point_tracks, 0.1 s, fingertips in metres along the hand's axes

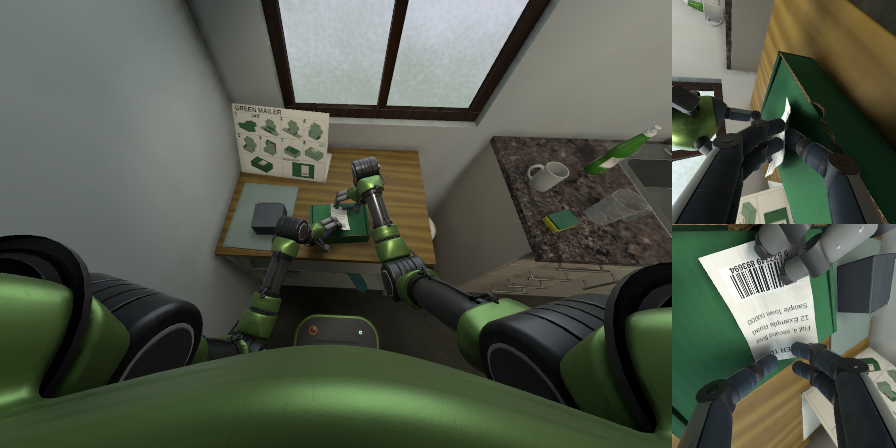R 23 -73 907, -56 31 77, -81 -37 -45, 14, tips 0 -15 144, 12 16 146, -12 16 146. L 1 8 856, 71 -24 67, -38 66 65, 0, tips 0 8 145, 12 -7 147, -12 -7 146. Base. Camera 864, 0 -47 -88
0: (359.8, 192.8, 0.815)
1: (344.0, 206.8, 0.915)
2: (337.2, 203.3, 0.899)
3 thumb: (0.000, -0.015, 0.144)
4 index: (0.012, 0.016, 0.146)
5 middle: (-0.012, 0.016, 0.146)
10: (311.0, 233.7, 0.776)
11: (334.4, 226.8, 0.863)
12: (336.4, 223.3, 0.850)
13 thumb: (0.000, 0.008, 0.145)
14 index: (0.012, -0.007, 0.147)
15 middle: (-0.012, -0.007, 0.146)
base: (0.000, 0.000, 0.000)

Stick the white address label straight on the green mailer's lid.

0: (358.9, 192.4, 0.804)
1: (343.1, 206.8, 0.904)
2: (334.7, 202.3, 0.885)
3 thumb: (0.000, -0.023, 0.147)
10: (311.0, 233.7, 0.777)
11: (334.3, 226.8, 0.863)
12: (336.4, 223.2, 0.850)
13 thumb: (0.000, 0.005, 0.145)
14 index: (0.012, -0.005, 0.146)
15 middle: (-0.012, -0.006, 0.147)
